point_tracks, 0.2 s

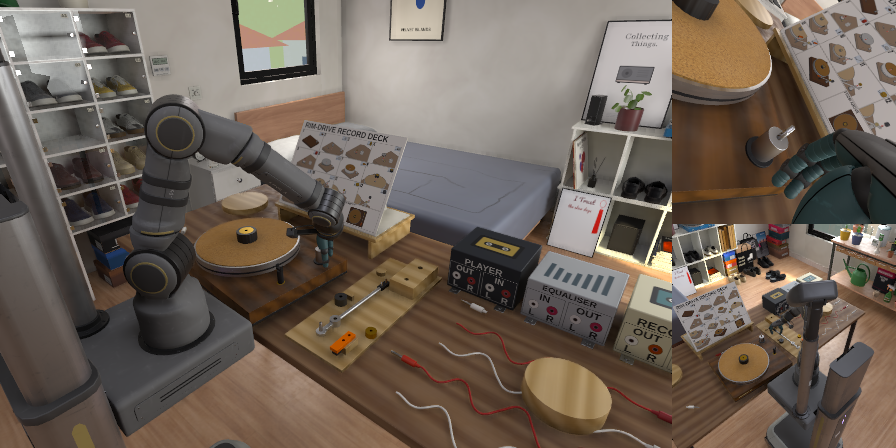R -24 83 994, 3 88 47, 2 -47 88, 38, tips 13 14 104, 18 64 106, 3 65 105. Base. Camera 1417, -2 -90 -44
0: (323.3, 213.0, 0.938)
1: (324.7, 263.3, 0.969)
2: (325.8, 250.6, 1.020)
3: (0.013, 0.014, 0.104)
4: (0.018, 0.064, 0.106)
5: (0.003, 0.065, 0.105)
base: (0.000, 0.000, 0.000)

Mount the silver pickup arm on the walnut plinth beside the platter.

0: (332.0, 218.9, 0.939)
1: (329.2, 268.7, 0.971)
2: (338.6, 256.6, 1.018)
5: (0.003, 0.066, 0.105)
